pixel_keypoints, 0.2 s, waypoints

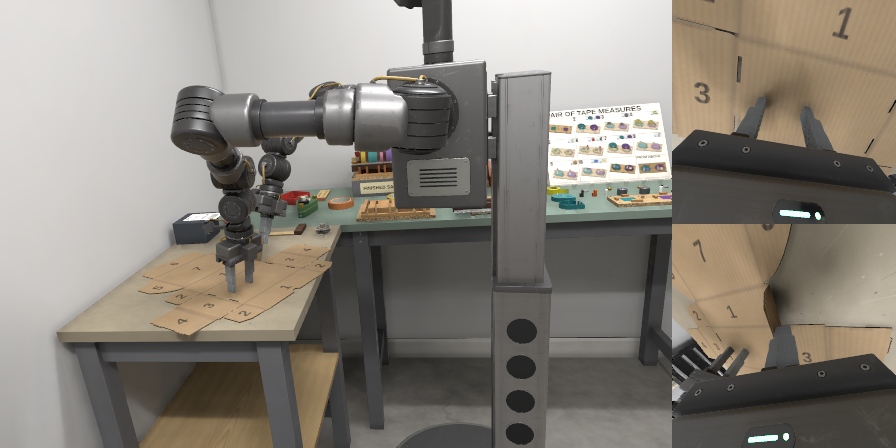R -209 43 1375, -15 99 -5, 56 13 82, 0. L -238 146 1191, -5 92 39, 57 -30 77, 49. Base. Camera 1365, -10 -95 -30

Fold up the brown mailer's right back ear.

R424469477414531477419531477 L403526502416582504393600500 B500500500
